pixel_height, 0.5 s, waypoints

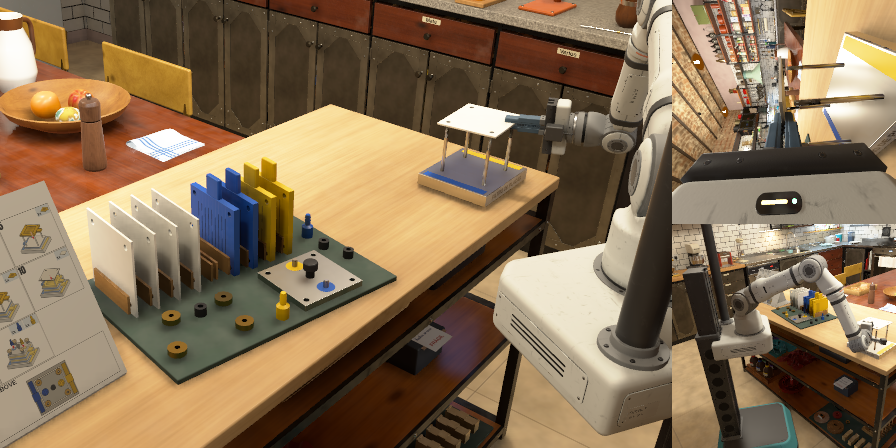R 412 620 1642, -95 7 31, 7 100 1, 3. Base. Camera 775, 3 48 88, 100 -5 0

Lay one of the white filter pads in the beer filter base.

R509125146500500500497
